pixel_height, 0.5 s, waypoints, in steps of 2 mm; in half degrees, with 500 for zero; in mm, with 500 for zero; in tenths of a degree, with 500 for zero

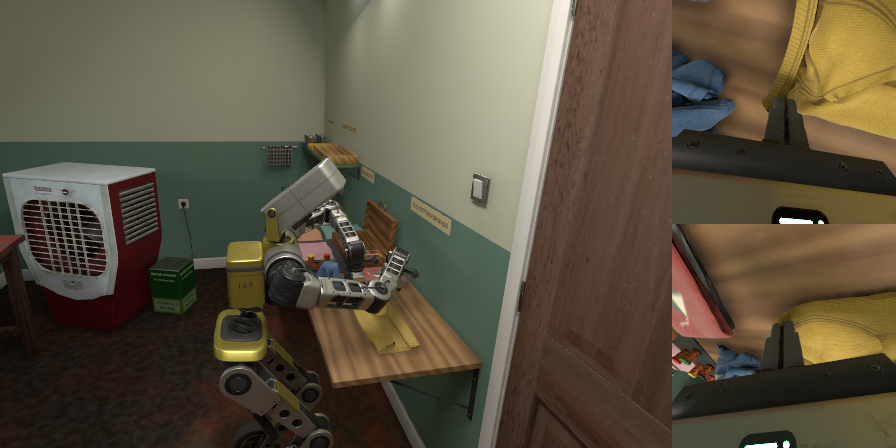R 219 768 1483, -17 92 37, 19 39 -90, 3. L 97 761 1468, 4 98 21, 20 19 -96, 2. Base. Camera 1570, 1 31 95, 100 -3 0

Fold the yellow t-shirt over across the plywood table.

R388286424503500501497 L358286428503500500502 B500500500
